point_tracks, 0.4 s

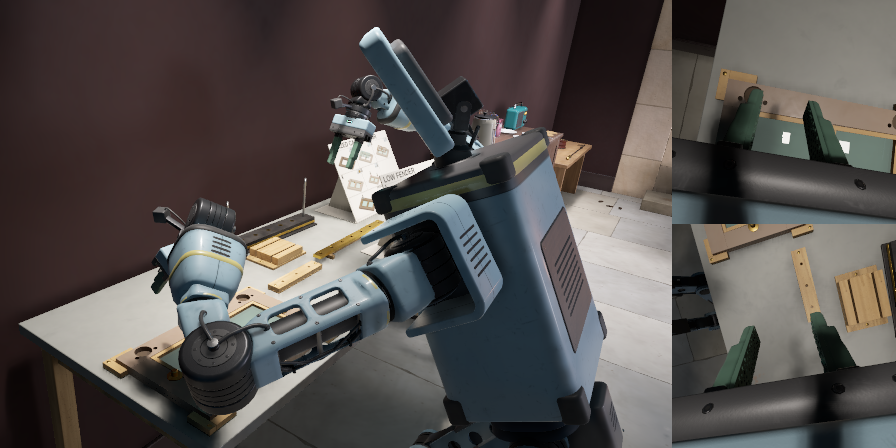R 12 -167 1443, -34 94 -2, -80 -28 53, 50. L -338 117 1076, -55 58 60, 57 -25 78, 40. Base. Camera 707, 8 -93 -37
0: (354.6, 119.1, 1.445)
1: (350.3, 163.8, 1.424)
2: (329.2, 158.2, 1.462)
10: (190.1, 248.3, 1.004)
11: (178.7, 276.5, 1.099)
12: (154.1, 286.7, 1.052)
base: (0.000, 0.000, 0.000)

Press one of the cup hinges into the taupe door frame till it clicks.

0: (354.5, 119.2, 1.446)
1: (350.2, 163.9, 1.425)
2: (329.2, 158.3, 1.462)
10: (190.1, 248.2, 1.005)
11: (178.7, 276.4, 1.100)
12: (154.1, 286.6, 1.053)
base: (0.001, -0.045, 0.005)
